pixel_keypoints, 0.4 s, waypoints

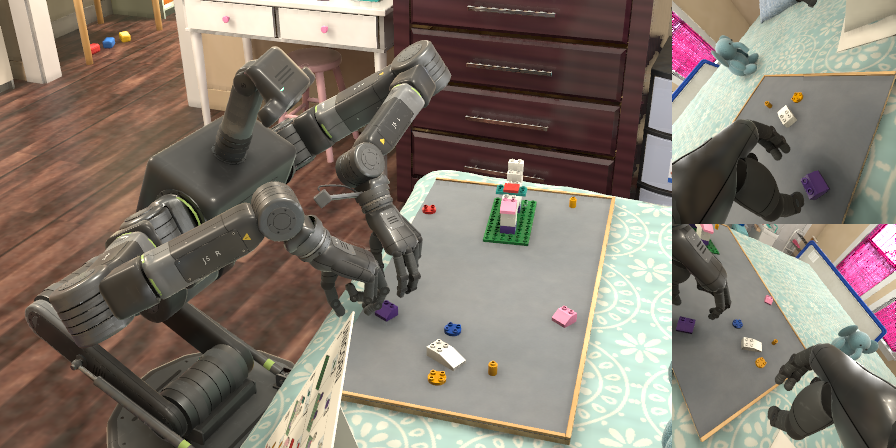R 28 130 1412, 7 88 48, 98 -15 13, 28, tips 15 25 124, 24 68 126, 6 68 125, -10 40 66, -21 39 60. L 104 106 1655, 5 87 48, -59 -36 72, 51, tips 15 -14 125, 24 -81 126, 6 -79 126, -10 -40 66, -22 -39 60. Base. Camera 1000, -5 -87 -49

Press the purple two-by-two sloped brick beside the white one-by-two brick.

R512523500501625500533618500t500500500r500500499l500500500 L548523515538595512562616517t500498500i500503500m500501500r500500500l501500500 B500500500
